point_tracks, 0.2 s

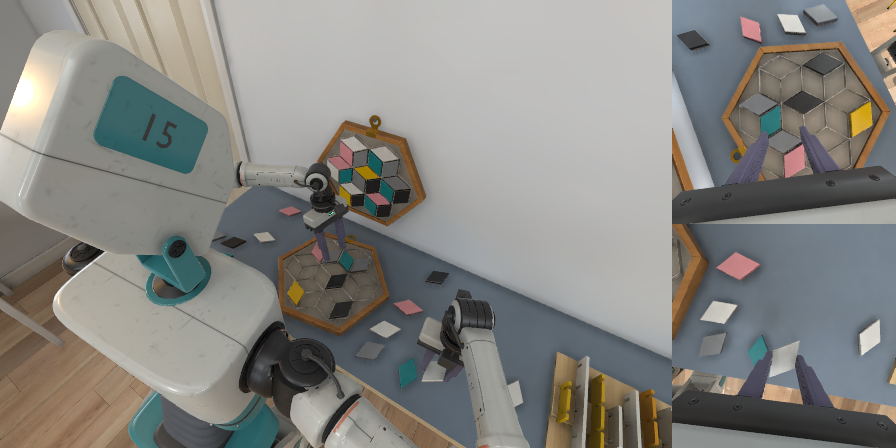R 237 342 732, 0 69 72, 88 35 -33, 43. L -5 82 968, 16 79 60, -72 51 -48, 58. Base. Camera 834, 0 -69 -72
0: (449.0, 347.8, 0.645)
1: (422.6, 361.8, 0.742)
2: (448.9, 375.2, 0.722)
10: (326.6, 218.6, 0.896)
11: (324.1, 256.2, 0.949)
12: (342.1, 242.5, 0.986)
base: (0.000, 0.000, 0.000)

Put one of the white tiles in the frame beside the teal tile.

0: (437.8, 327.4, 0.666)
1: (415.8, 343.6, 0.763)
2: (436.5, 356.1, 0.742)
10: (311.0, 216.9, 0.895)
11: (310.3, 254.7, 0.948)
12: (326.7, 239.8, 0.991)
